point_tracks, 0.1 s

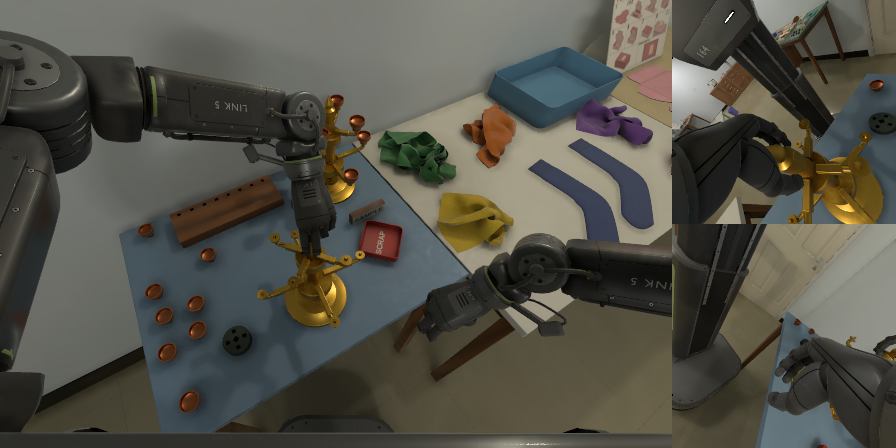R 181 182 543, 0 58 82, -97 21 -15, 20, tips 13 23 105, 20 56 105, 5 56 106, -8 34 55, -18 33 50. L -48 23 556, 0 58 82, -24 -79 56, 36, tips 13 -15 104, 20 -64 105, 6 -64 105, -8 -33 53, -18 -33 47. Base. Head 0 54. Camera 730, 0 -58 -81
0: (463.1, 303.2, 0.445)
1: (450.6, 325.8, 0.546)
2: (429.2, 331.9, 0.540)
3: (0.013, 0.023, 0.105)
4: (0.020, 0.056, 0.105)
5: (0.005, 0.056, 0.106)
6: (-0.008, 0.034, 0.055)
7: (-0.018, 0.033, 0.050)
10: (301.4, 191.3, 0.458)
11: (304.6, 223.7, 0.571)
12: (310.8, 249.6, 0.540)
13: (0.013, -0.015, 0.104)
14: (0.020, -0.064, 0.105)
15: (0.006, -0.064, 0.105)
16: (-0.008, -0.033, 0.053)
17: (-0.018, -0.033, 0.047)
base: (0.000, 0.000, 0.000)
head: (0.001, 0.950)

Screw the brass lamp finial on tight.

0: (463.1, 303.1, 0.445)
1: (450.8, 325.7, 0.546)
2: (429.2, 331.9, 0.540)
5: (0.005, 0.056, 0.105)
10: (301.7, 191.8, 0.457)
11: (301.7, 225.0, 0.570)
12: (314.1, 249.1, 0.540)
16: (-0.008, -0.034, 0.054)
17: (-0.018, -0.034, 0.047)
head: (0.003, 0.949)
